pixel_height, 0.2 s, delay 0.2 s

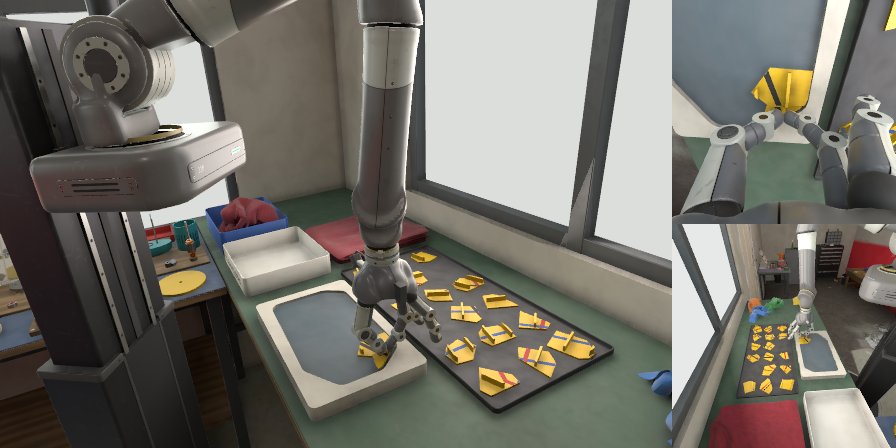R 53 505 662, 0 100 0, 90 0 44, 0, tips 0 -12 176, 30 102 174, 0 9 178, -30 94 176. Base. Camera 560, -3 36 93, 100 8 0

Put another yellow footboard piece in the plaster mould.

R387344049500500500500t500511495i500506496m500482492r500500500 B500500500
